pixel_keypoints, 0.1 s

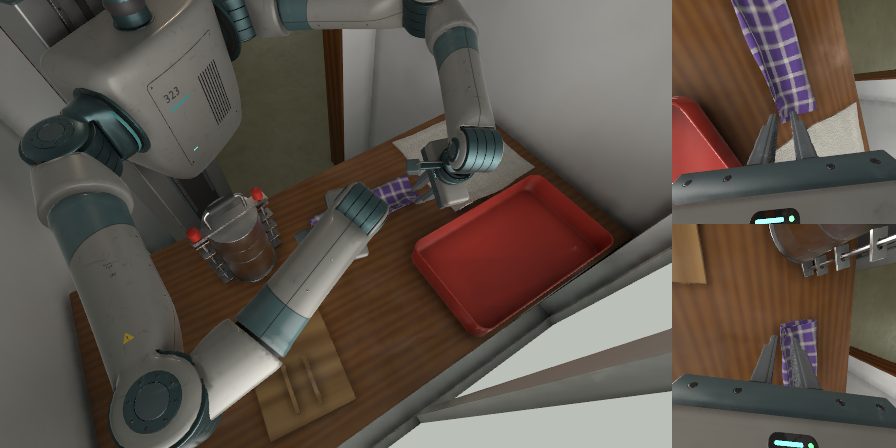R -3 28 769, -15 18 97, -25 -96 14, 22. L 198 -73 823, -12 19 97, -25 -96 15, 22. Base. Camera 1527, -3 -52 -86

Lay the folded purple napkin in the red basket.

R501496504496527503495499506 L598421507580436507581460504 B500500500
